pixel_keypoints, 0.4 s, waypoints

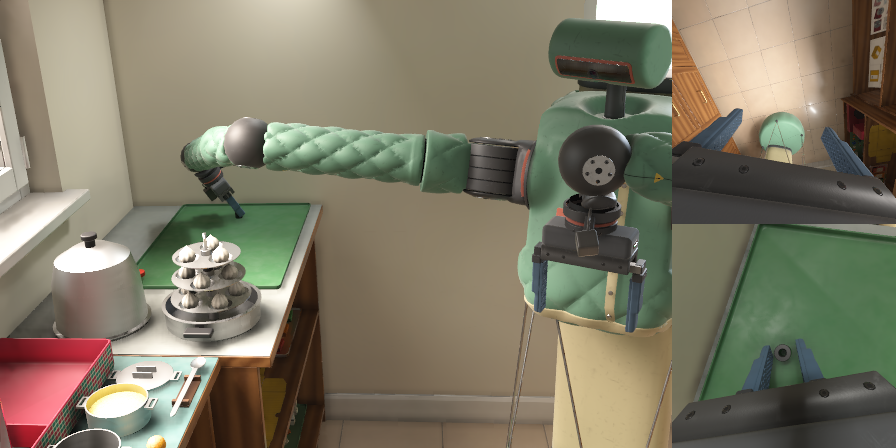R -288 -41 2357, 51 71 48, 37 32 -87, 33. L 330 116 1061, 5 93 36, -84 -16 52, 110. Base. Camera 830, -5 -93 -36

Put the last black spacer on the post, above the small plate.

R379432500401475494402478506 B500500500
